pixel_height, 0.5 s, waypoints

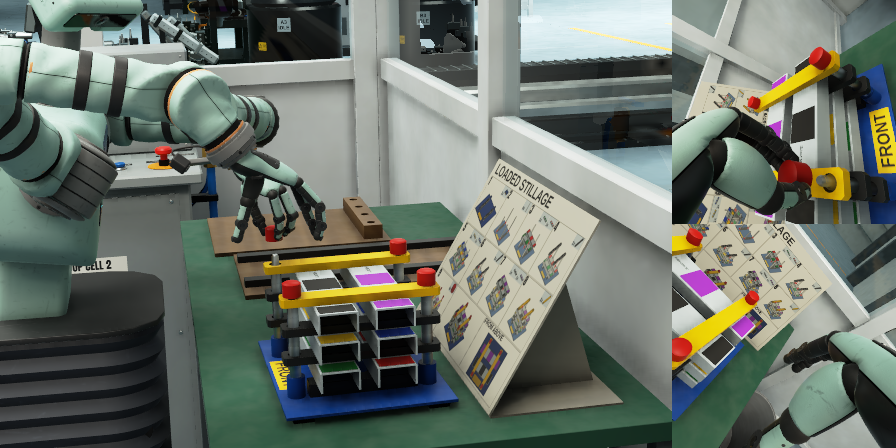R -86 369 1349, -1 100 0, 99 1 17, 81, tips 13 -10 103, 18 89 104, 3 90 105. L -109 435 1605, 14 98 15, -78 1 63, 18, tips 13 -23 104, 18 -52 106, 4 -54 105. Base. Camera 648, -1 26 97, 100 3 0

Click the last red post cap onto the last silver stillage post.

R276232279 L272246188500500500485t502485496i499512496m500504498 B500500500
